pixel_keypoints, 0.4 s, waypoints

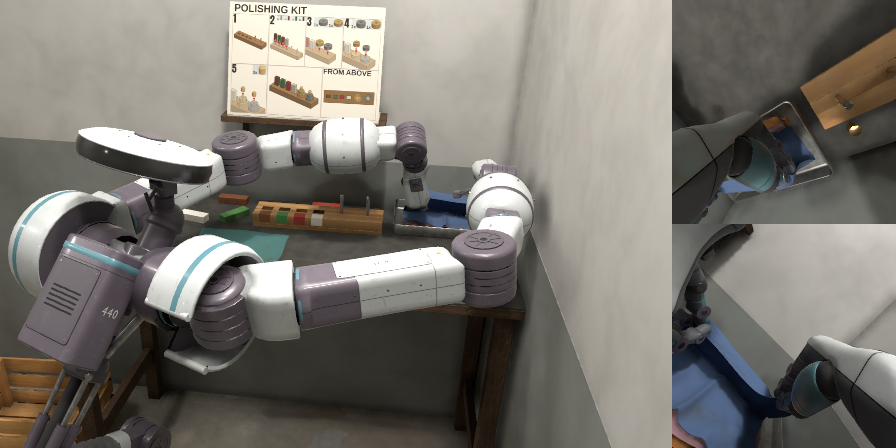R 419 -82 1786, 21 53 82, 1 -84 54, 0, tips 20 50 154, 30 61 154, 6 61 155. L 231 -86 1819, 19 1 98, -18 -98 5, 0, tips 18 -53 152, 33 -61 155, 6 -62 154. Base. Camera 1582, 3 -90 -43

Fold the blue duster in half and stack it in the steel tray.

R645422497646464497646456497t504524491i499485494m501493496 L576450499578451499579461499t505480493i496515494m500506497 B500500500
